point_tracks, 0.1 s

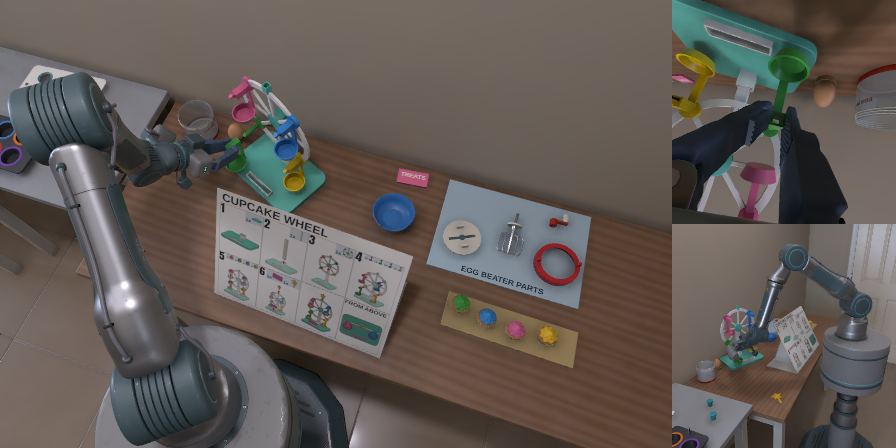R -268 -193 1254, 56 -27 78, -72 -62 30, 16. Base. Camera 1161, -3 -43 -90
0: (188.9, 153.0, 1.160)
1: (231.7, 149.3, 1.249)
2: (222.3, 141.0, 1.259)
base: (0.000, 0.000, 0.000)

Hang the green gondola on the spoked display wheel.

0: (192.0, 150.7, 1.161)
1: (232.5, 145.0, 1.252)
2: (227.2, 140.4, 1.258)
